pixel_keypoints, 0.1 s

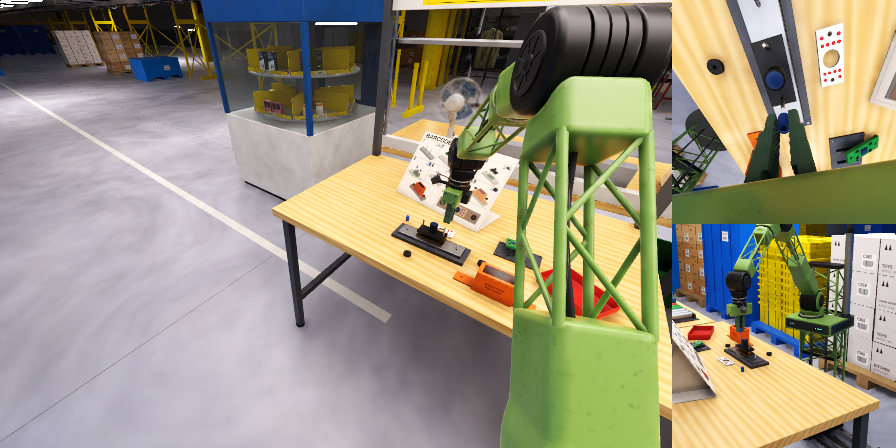R 380 -7 957, 0 81 58, 62 -46 64, 13. Base. Camera 666, 0 -82 -58

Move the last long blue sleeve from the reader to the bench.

R628441489618491493620486486 B500500500
